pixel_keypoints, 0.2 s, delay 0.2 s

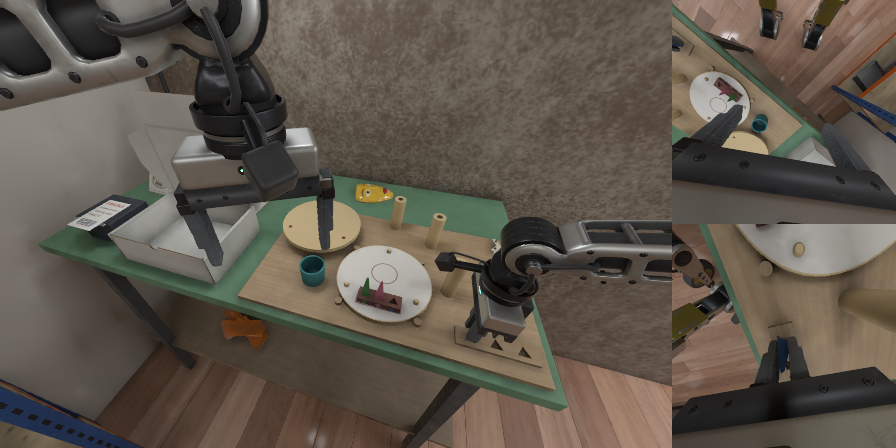R 247 189 458, 0 77 64, 31 -61 73, 13. L -73 23 290, 0 77 64, -98 14 -16, 110. Base. Camera 485, 0 -77 -64

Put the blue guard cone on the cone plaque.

R624554509603628518603614497 B500500500
